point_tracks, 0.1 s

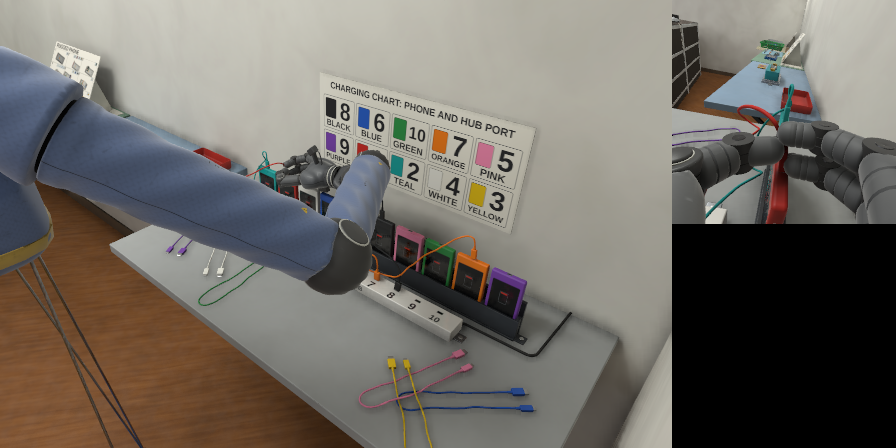R -144 -155 1402, -74 -17 65, 63 -52 58, 0, tips 0 -12 158, 15 4 158, -15 11 160. Base. Camera 1661, 1 -84 -54
0: (314.4, 173.0, 1.323)
1: (282.1, 170.1, 1.396)
2: (286.9, 166.9, 1.407)
3: (0.000, -0.012, 0.158)
4: (0.015, 0.004, 0.158)
5: (-0.015, 0.011, 0.160)
base: (0.000, 0.000, 0.000)

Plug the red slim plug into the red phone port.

0: (313.9, 176.4, 1.330)
1: (281.4, 173.9, 1.402)
2: (286.3, 170.7, 1.414)
3: (0.000, 0.007, 0.143)
4: (0.015, -0.011, 0.148)
5: (-0.015, -0.006, 0.149)
